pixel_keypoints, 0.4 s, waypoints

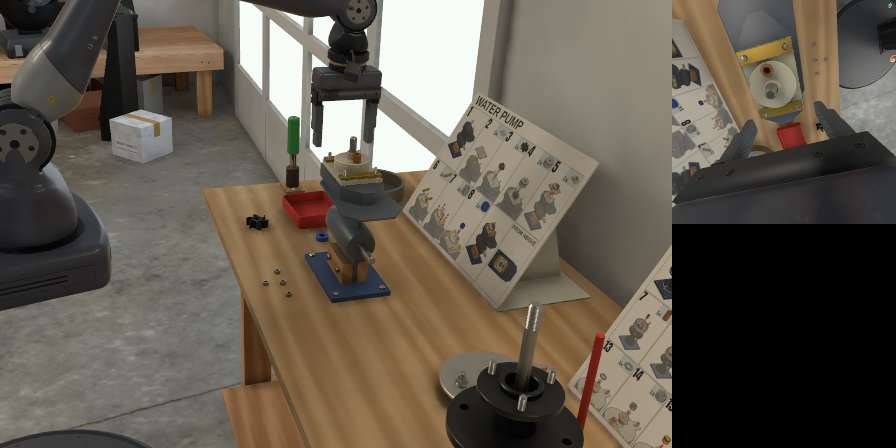R 12 -152 1340, -6 90 42, -93 10 -35, 84. Base. Camera 700, 4 -90 -43

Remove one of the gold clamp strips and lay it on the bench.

R512275503536374502480378506 B500500500
